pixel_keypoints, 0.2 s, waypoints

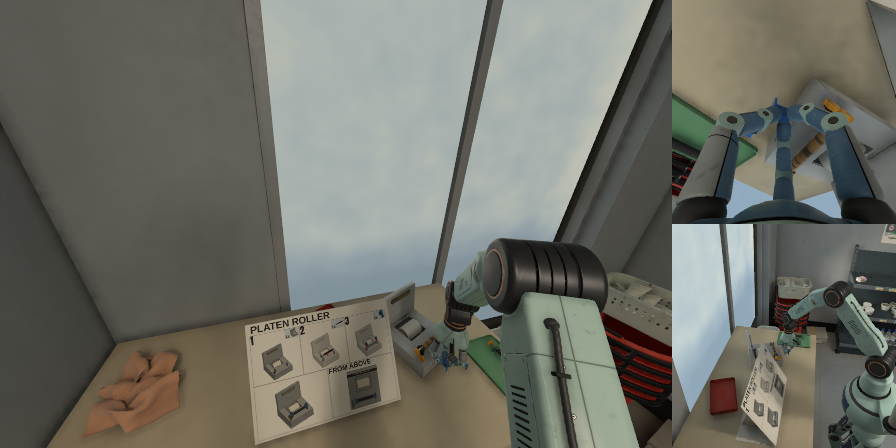R 340 424 728, 0 92 40, -58 -33 75, 9, tips 0 -12 145, 11 6 145, -11 6 146. Base. Camera 1609, 0 -92 -39

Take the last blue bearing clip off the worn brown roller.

R620675494616719499609712490t500512493i483491489m518491489 B500500500
